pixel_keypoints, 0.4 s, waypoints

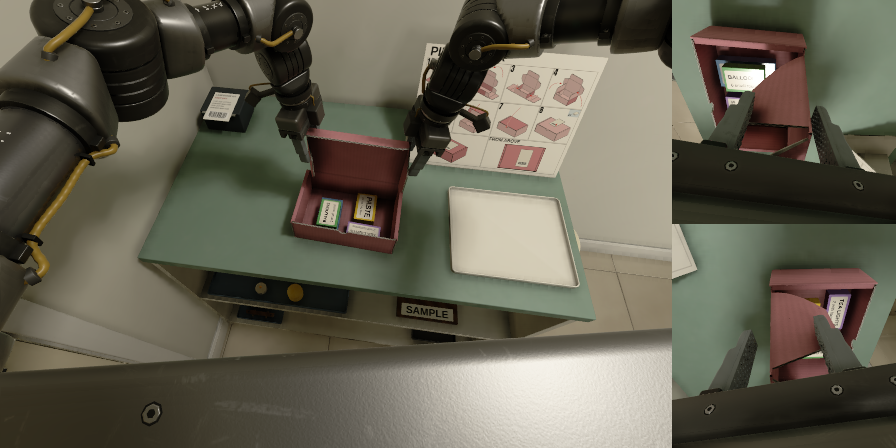R 162 -141 693, -15 47 87, 2 88 -47, 58. L -56 -172 710, 15 51 85, 33 -83 45, 58. Base. Camera 729, 0 -49 -87

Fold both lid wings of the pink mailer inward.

R598339499572384495576420502 L460313503479365499468398506 B500500500
